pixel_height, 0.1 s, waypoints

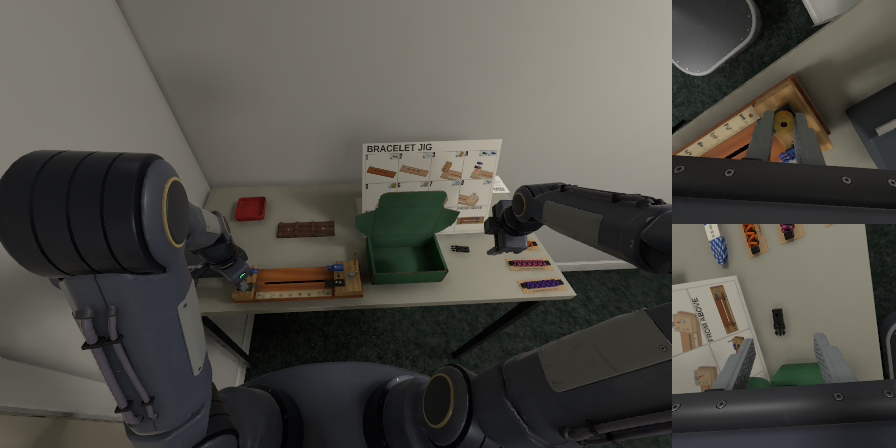R 401 530 394, 17 93 33, -12 36 -93, 59. L -254 618 314, 0 100 0, -81 0 59, 19. Base. Head -3 50. Camera 689, 0 77 64, 100 0 0

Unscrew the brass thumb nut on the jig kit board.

R491238158 L239282071500442500481 B500501500 E501500
